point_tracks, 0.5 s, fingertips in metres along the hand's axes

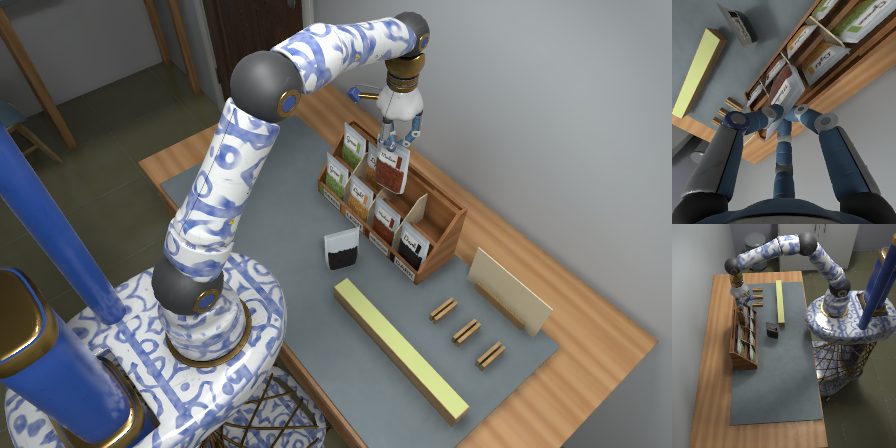R 124 -170 1087, 0 63 77, 63 -60 49, 0, tips 0 -9 146, 5 4 146, -6 4 146. Base. Camera 1078, 0 -61 -79
0: (399.4, 95.8, 0.994)
1: (390.9, 145.1, 1.082)
2: (396.4, 140.1, 1.092)
3 thumb: (0.000, -0.009, 0.146)
4 index: (0.005, 0.004, 0.146)
5 middle: (-0.006, 0.004, 0.146)
base: (0.000, 0.000, 0.000)

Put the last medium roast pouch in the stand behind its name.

0: (414.3, 97.4, 0.987)
1: (404.4, 145.6, 1.077)
2: (411.3, 141.5, 1.085)
3 thumb: (0.000, 0.001, 0.141)
4 index: (-0.007, -0.004, 0.138)
5 middle: (0.006, -0.004, 0.138)
